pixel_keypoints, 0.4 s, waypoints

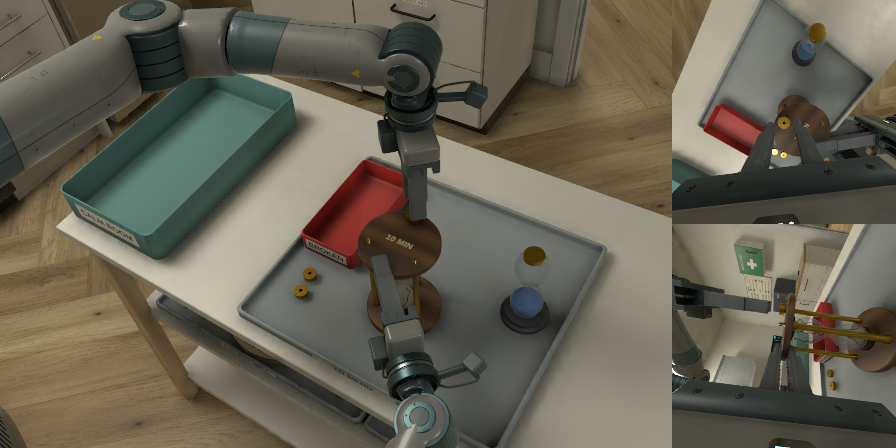R 67 66 1033, -18 -74 65, 11 64 76, 10. L 119 -35 1041, 11 64 76, 14 75 -65, 35. Base. Camera 1015, -11 -64 -76

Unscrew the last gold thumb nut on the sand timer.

R562665501543559505544571497 L575403526581506524573466523 B500500500
